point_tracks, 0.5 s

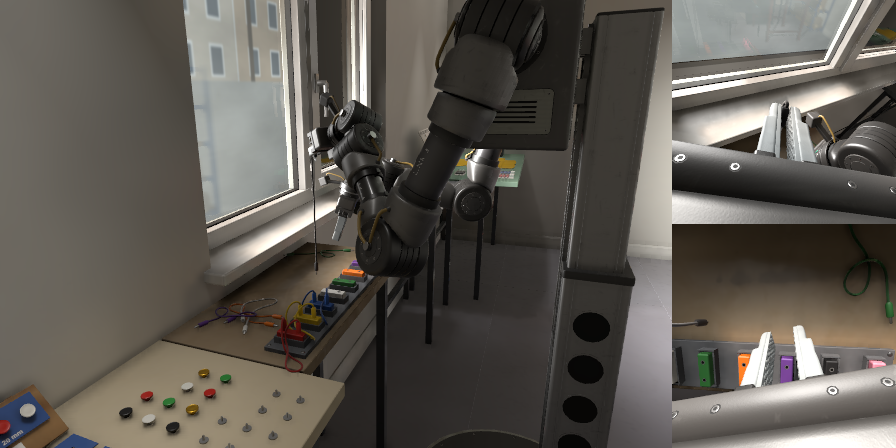R 5 30 1315, -29 91 30, 16 -26 95, 22. L -50 -184 1159, -48 15 86, 85 -17 50, 8. Base. Camera 1235, -2 -96 -27
0: (349.2, 194.2, 1.279)
1: (335.5, 235.7, 1.295)
2: (337.8, 231.5, 1.335)
10: (338.4, 134.4, 1.055)
11: (319.8, 148.9, 1.166)
12: (310.0, 149.9, 1.152)
base: (0.000, 0.000, 0.000)

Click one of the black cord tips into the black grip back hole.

0: (349.0, 194.3, 1.279)
1: (335.3, 235.8, 1.295)
2: (337.6, 231.6, 1.335)
10: (340.0, 134.8, 1.061)
11: (320.6, 148.9, 1.171)
12: (313.6, 149.7, 1.161)
